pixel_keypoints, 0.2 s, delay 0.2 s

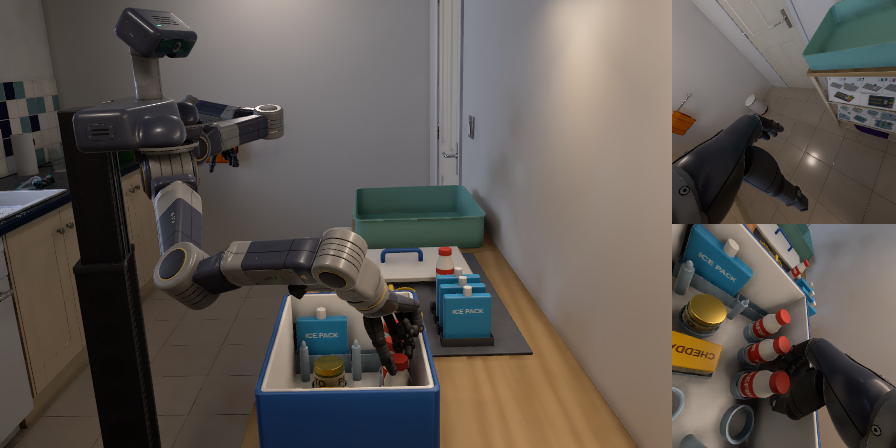R 100 219 971, 29 95 14, 43 -26 87, 39, tips 14 20 124, 23 74 126, 6 74 126, -10 40 62, -21 40 56. L -389 -199 2058, 4 96 26, -58 24 -78, 96, tips 15 12 123, 21 -106 124, 4 -106 125, -13 -107 122, -28 -104 102. Base. Camera 612, -4 -96 -27

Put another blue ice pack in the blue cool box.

R540575494554688498565668490t500505500i500495500m501495500r500500504l500500503 L384361500 B500500500
